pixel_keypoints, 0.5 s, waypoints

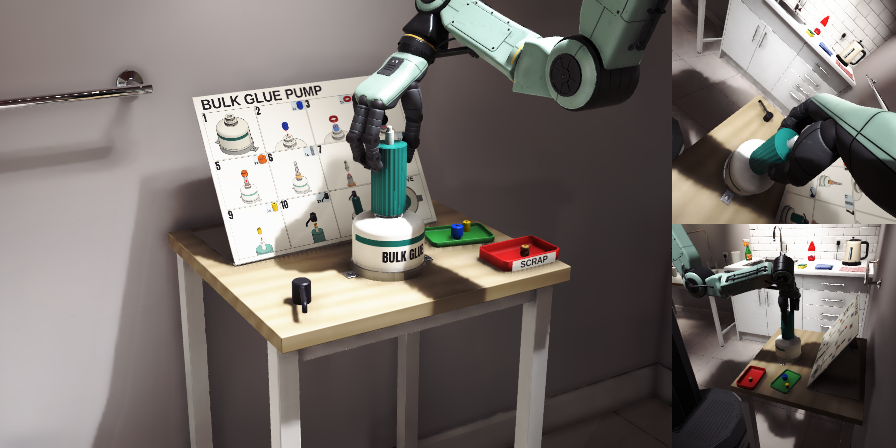R 86 -110 1518, 1 94 34, -81 20 -55, 51, tips 19 20 149, 31 90 150, 8 91 150, -14 52 68. Camera 607, -1 -94 -34

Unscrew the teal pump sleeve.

R552288500574395493528401508t500495500i500505500m500505500r500500502
